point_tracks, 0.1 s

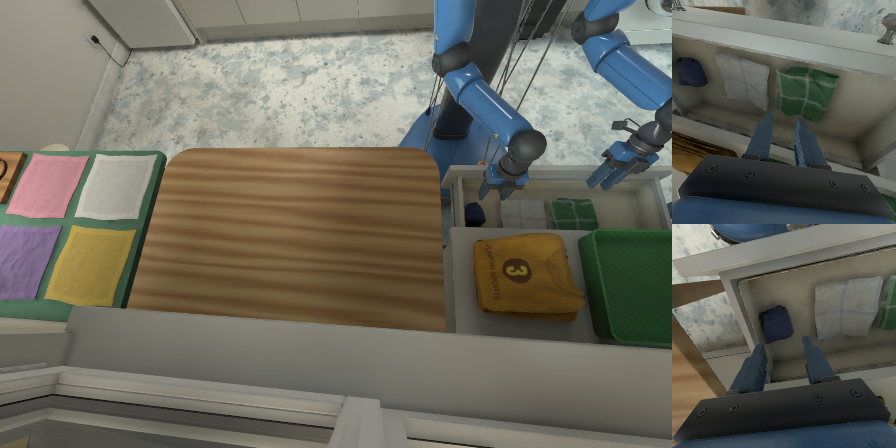R 465 -87 898, 11 41 90, 99 3 -13, 50. L 751 -116 860, -13 61 78, 99 17 3, 32. Base. Camera 1028, -12 -32 -94
0: (507.7, 170.6, 0.789)
1: (478.9, 193.4, 0.903)
2: (503.8, 193.8, 0.893)
10: (636.6, 148.4, 0.767)
11: (607.0, 183.8, 0.861)
12: (589.7, 180.7, 0.860)
base: (0.000, 0.000, 0.000)

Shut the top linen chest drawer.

0: (507.6, 170.5, 0.789)
1: (478.9, 193.3, 0.903)
2: (503.7, 193.7, 0.893)
10: (625.2, 138.4, 0.781)
11: (600.5, 176.4, 0.868)
12: (584.3, 174.2, 0.869)
